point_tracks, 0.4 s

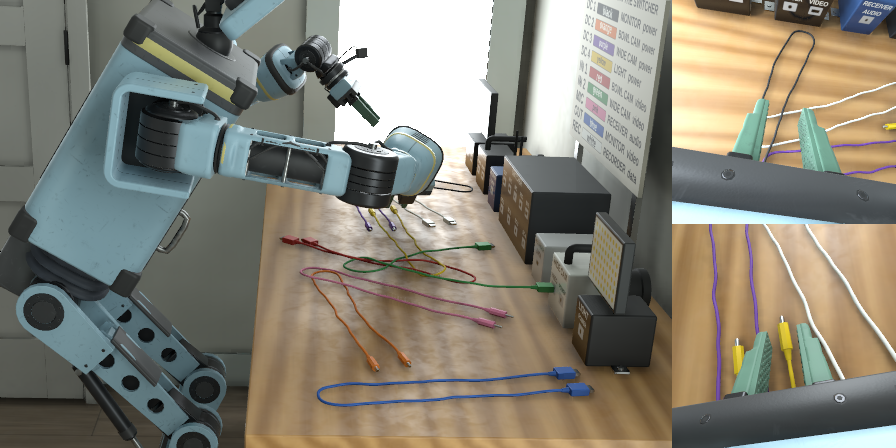R 129 -48 2137, -15 43 89, 99 -1 17, 26. L 89 -246 2341, 68 72 15, -11 30 -95, 30. Base. Camera 679, 4 -94 -33
0: (406.8, 174.3, 2.030)
1: (384.6, 200.8, 2.133)
2: (405.4, 200.6, 2.141)
10: (338.0, 80.5, 2.323)
11: (372.0, 120.4, 2.317)
12: (373.6, 116.0, 2.365)
base: (0.000, 0.000, 0.000)

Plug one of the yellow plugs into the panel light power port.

0: (406.0, 179.6, 2.039)
1: (384.0, 205.7, 2.142)
2: (404.8, 205.5, 2.150)
10: (337.9, 80.5, 2.323)
11: (372.0, 120.3, 2.317)
12: (373.6, 116.0, 2.364)
